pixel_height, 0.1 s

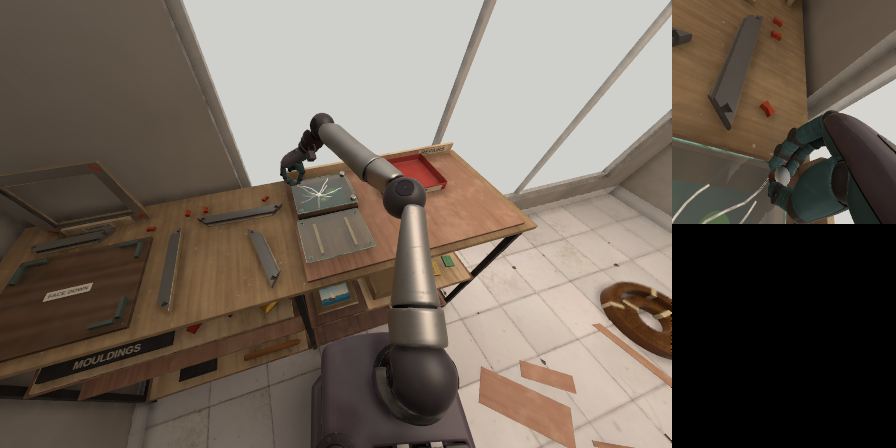R -154 547 660, 1 100 1, -100 0 4, 10, tips 14 35 123, 25 59 125, 6 61 124, -10 43 56, -22 42 51. Base. Camera 613, 0 77 64, 100 0 0

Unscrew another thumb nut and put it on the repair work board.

R294180068500491501501t500498500i499502500m501502500r500500500l501499500 B500500500
